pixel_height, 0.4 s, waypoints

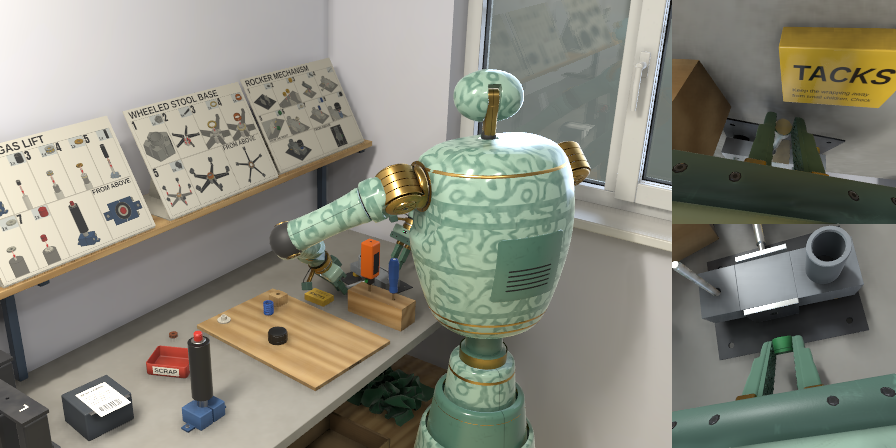R 192 1121 2309, -42 85 -32, -60 0 80, 20. L 19 1136 2171, 45 82 36, -61 -1 79, 19. Base. Camera 1164, 0 39 92, 100 0 0

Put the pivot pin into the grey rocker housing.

R394263043500500500489 L348284029500500500491 B500500500
